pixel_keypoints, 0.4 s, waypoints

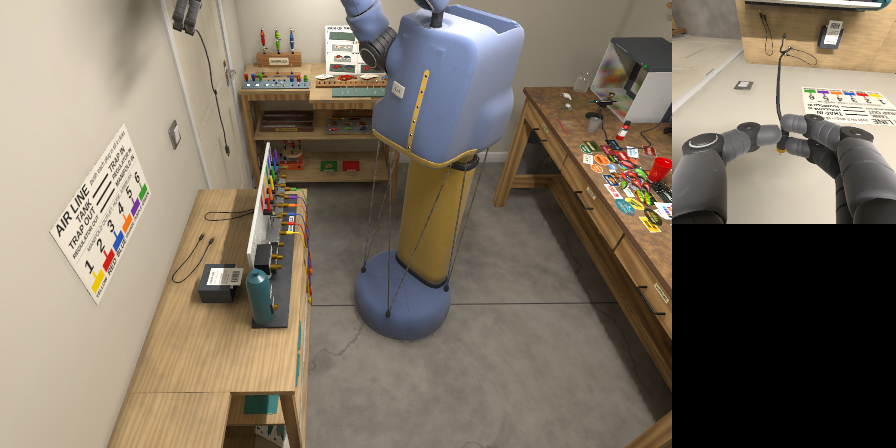R -412 -537 1171, -42 66 63, 1 69 -72, 1, tips 0 -15 159, 15 5 161, -15 12 161. Base. Camera 2076, 0 -73 -69

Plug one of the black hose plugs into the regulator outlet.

R393158473383223473382226478t500516490i500486491m500487493 B500500500
